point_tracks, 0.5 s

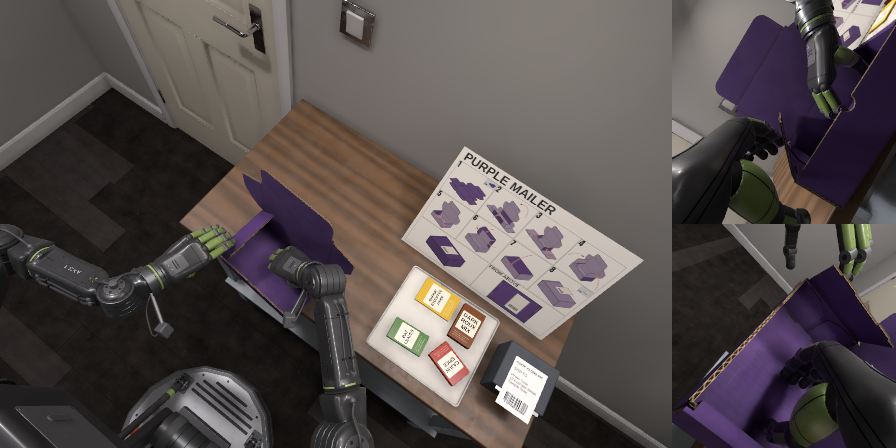R -114 132 970, 0 32 95, -82 -54 19, 52, tips 15 16 124, 19 83 125, 4 82 125, -12 84 122, -27 86 109. L -281 64 910, 23 -18 96, -80 52 29, 77, tips 15 -2 124, 20 -97 124, 4 -91 125, -12 -92 122, -27 -92 108. Base. Camera 1810, 7 -42 -91
0: (282.8, 265.6, 0.856)
1: (300.8, 284.3, 0.963)
2: (277.7, 268.1, 0.976)
3: (0.015, 0.016, 0.124)
4: (0.019, 0.083, 0.125)
5: (0.004, 0.082, 0.125)
6: (-0.012, 0.084, 0.122)
7: (-0.027, 0.086, 0.109)
10: (183.4, 265.5, 0.795)
11: (199.8, 260.9, 0.924)
12: (229.4, 240.0, 0.896)
13: (0.015, -0.002, 0.124)
14: (0.020, -0.097, 0.124)
15: (0.004, -0.091, 0.125)
16: (-0.012, -0.092, 0.122)
17: (-0.027, -0.092, 0.108)
base: (0.000, 0.000, 0.000)

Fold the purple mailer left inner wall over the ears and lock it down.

0: (282.8, 267.4, 0.864)
1: (301.9, 287.0, 0.969)
2: (277.6, 270.2, 0.985)
3: (0.015, 0.011, 0.124)
4: (0.021, 0.083, 0.125)
5: (0.004, 0.082, 0.126)
6: (-0.012, 0.083, 0.122)
10: (190.4, 244.1, 0.803)
11: (203.7, 251.0, 0.927)
12: (237.0, 248.4, 0.909)
13: (0.015, -0.007, 0.124)
14: (0.021, -0.088, 0.125)
15: (0.004, -0.086, 0.125)
16: (-0.012, -0.088, 0.122)
17: (-0.027, -0.089, 0.109)
